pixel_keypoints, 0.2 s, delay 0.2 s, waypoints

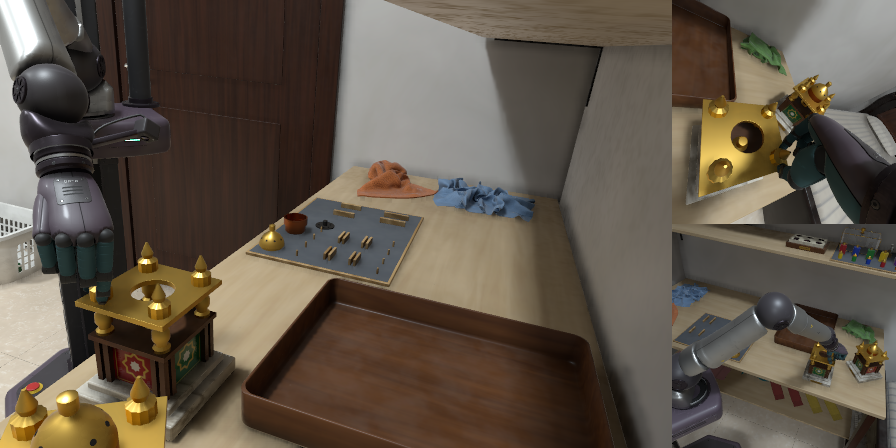R -285 76 575, -8 93 37, 53 35 -77, 6, tips 7 32 123, 16 63 125, 7 44 71, -10 40 64, -22 40 56. Camera 472, 8 -93 -37

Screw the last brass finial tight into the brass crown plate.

R253448503263581509267600496t508493501i499505500m500500499r500500500l500500500
